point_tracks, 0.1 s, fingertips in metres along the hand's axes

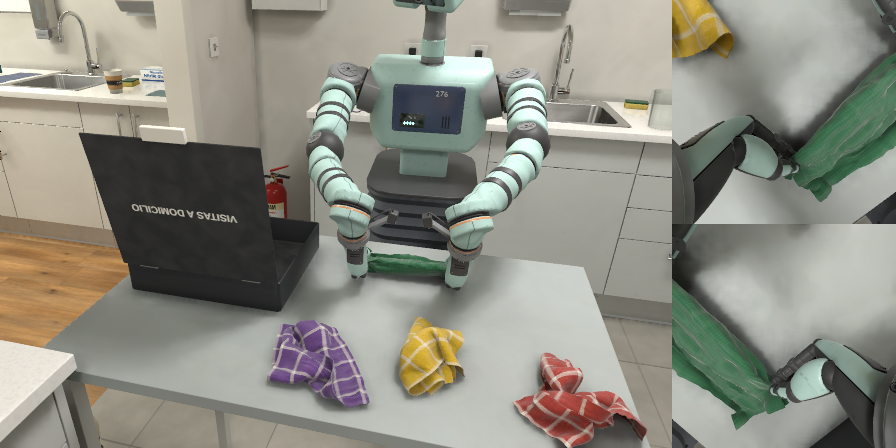R 61 90 1139, 17 12 98, -11 99 -10, 0, tips 12 33 105, 18 42 105, 4 41 106. L 251 108 1105, 17 12 98, 11 -99 10, 0, tips 13 -30 105, 19 -41 105, 4 -39 105. Base. Camera 598, 1 -90 -43
0: (355.6, 260.6, 1.021)
1: (363.1, 258.9, 1.140)
2: (362.1, 267.8, 1.137)
3 thumb: (0.012, 0.033, 0.105)
4 index: (0.018, 0.042, 0.105)
5 middle: (0.004, 0.041, 0.106)
10: (454.7, 271.5, 0.987)
11: (451.7, 268.4, 1.106)
12: (450.8, 277.7, 1.104)
13 thumb: (0.013, -0.030, 0.105)
14 index: (0.019, -0.041, 0.105)
15 middle: (0.004, -0.039, 0.105)
base: (0.000, 0.000, 0.000)

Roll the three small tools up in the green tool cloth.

0: (355.3, 262.4, 1.020)
1: (362.6, 261.8, 1.139)
2: (361.5, 271.0, 1.136)
3 thumb: (0.015, 0.052, 0.098)
4 index: (0.016, 0.028, 0.099)
5 middle: (0.004, 0.035, 0.103)
10: (454.5, 273.2, 0.987)
11: (451.3, 271.3, 1.105)
12: (450.5, 280.6, 1.102)
13 thumb: (0.014, -0.051, 0.097)
14 index: (0.016, -0.029, 0.100)
15 middle: (0.004, -0.034, 0.102)
